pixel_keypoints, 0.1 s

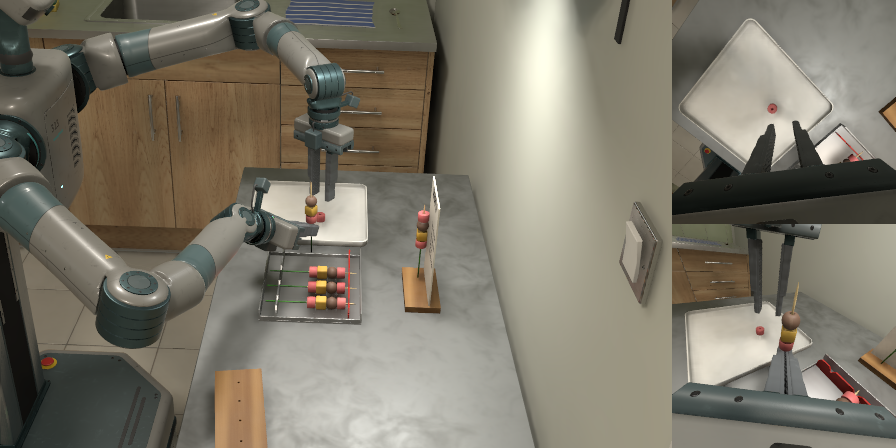R -54 12 1813, 54 3 84, 79 34 -52, 2. L -31 -71 1879, -3 86 51, 79 34 -52, 32. Base. Camera 1005, 3 -86 -51

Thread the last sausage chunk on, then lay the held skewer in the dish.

R441506501471505500477509501 L485387525493464524475453524 B500500500
